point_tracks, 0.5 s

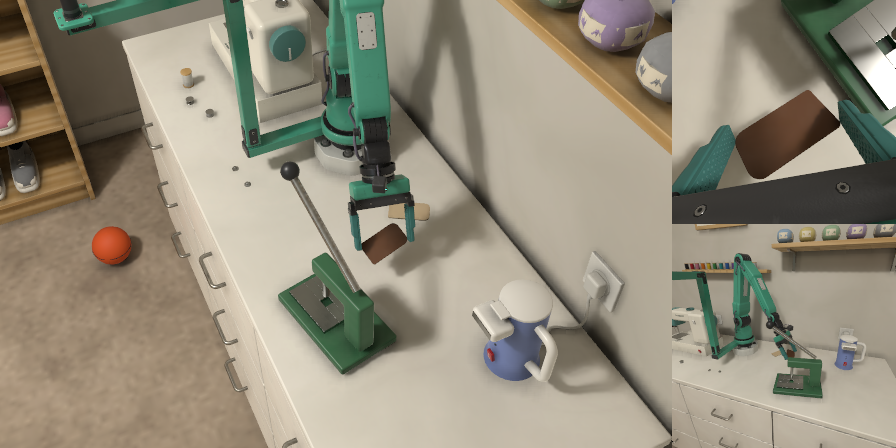R 96 30 1525, 11 95 28, -97 16 -17, 96. Camera 1232, -3 -68 -73
0: (377.7, 179.5, 1.492)
1: (411.5, 233.6, 1.535)
2: (354.8, 243.1, 1.516)

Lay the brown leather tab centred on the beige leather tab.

0: (413.7, 155.8, 1.529)
1: (439.0, 194.7, 1.620)
2: (393.4, 214.2, 1.584)
